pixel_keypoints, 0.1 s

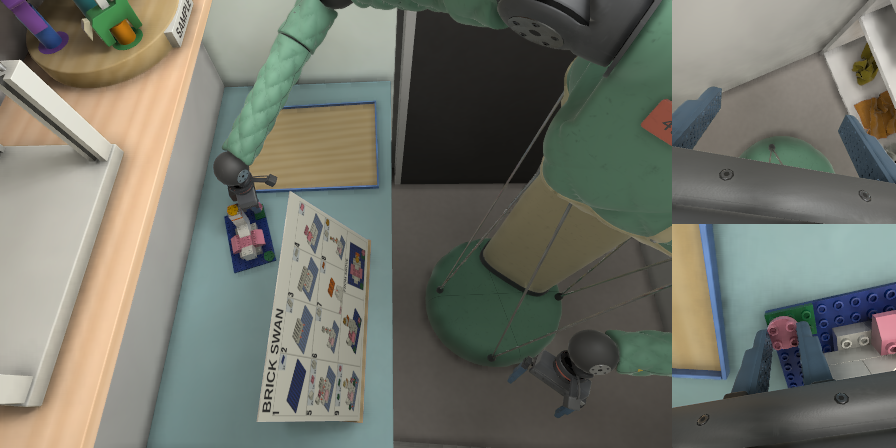R -242 -57 1160, 11 40 91, 28 87 -41, 24. L 482 412 927, -22 72 66, -77 -54 33, 110. Base. Camera 1049, -11 -40 -91

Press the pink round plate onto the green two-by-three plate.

R407440501419465496420474505 L728718500672726500723781500 B500500500
